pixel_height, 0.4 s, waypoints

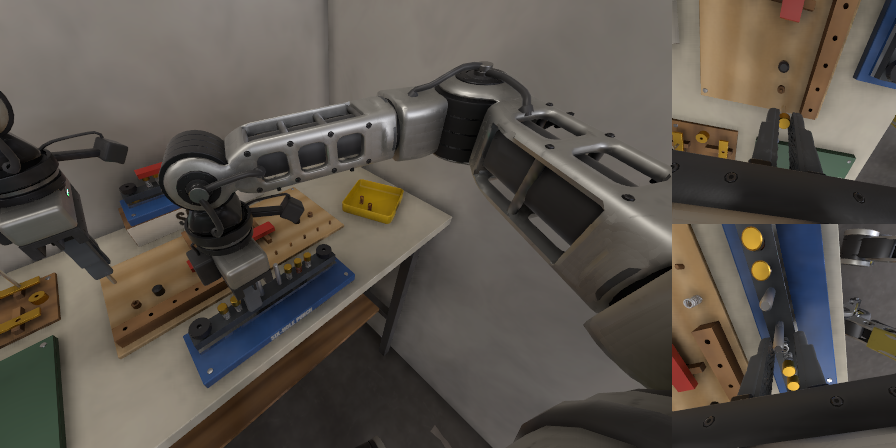R -130 338 221, 0 100 0, 65 0 -76, 22. L -321 277 229, 0 100 0, 65 0 -76, 11. Base. Camera 386, 0 67 75, 100 0 0

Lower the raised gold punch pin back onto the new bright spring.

R242274093500500500500 L098263110500500500489 B500500500
